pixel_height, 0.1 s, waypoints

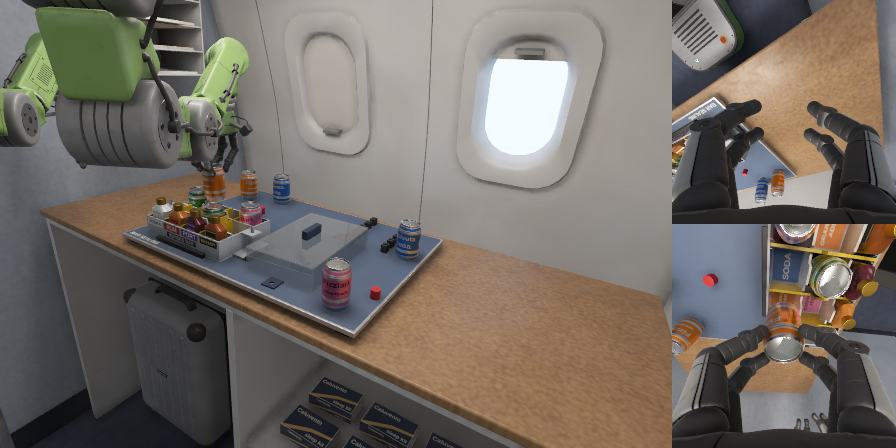R -289 250 943, -21 97 9, -41 0 -91, 31, tips 19 -24 145, 18 23 146, -18 25 146, -18 -25 146. L -629 263 1011, 16 98 8, -46 0 89, 51, tips 18 33 147, 18 -33 147, -18 -32 147, -18 33 147. Base. Camera 435, 2 38 93, 100 -5 0

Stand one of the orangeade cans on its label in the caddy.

R214167181500500502485t499513495i500478491m500478492r500525491 L090157172500500500501t500501500i500500500m500500500r500499500 B500500500
